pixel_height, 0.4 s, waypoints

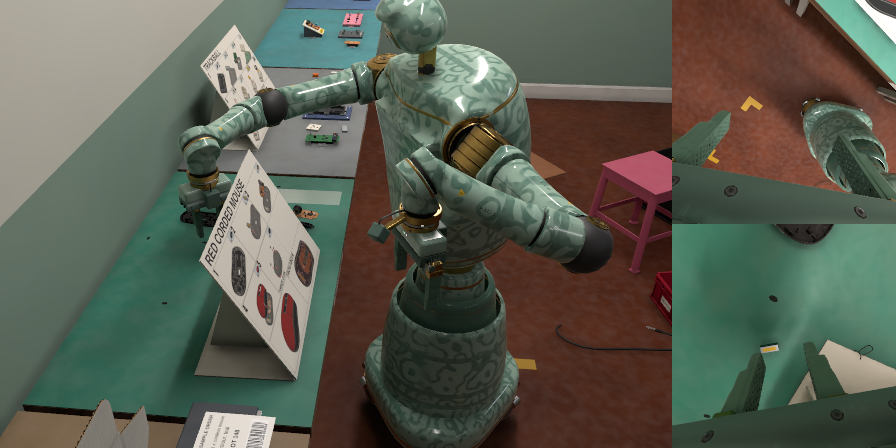R -296 833 1304, 1 100 1, 84 -1 54, 42. L 132 707 927, 0 100 0, -34 0 94, 110. Base. Camera 903, 0 53 85, 100 1 0

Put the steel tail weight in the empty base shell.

R210232061499504500500 L414281197 B500500500
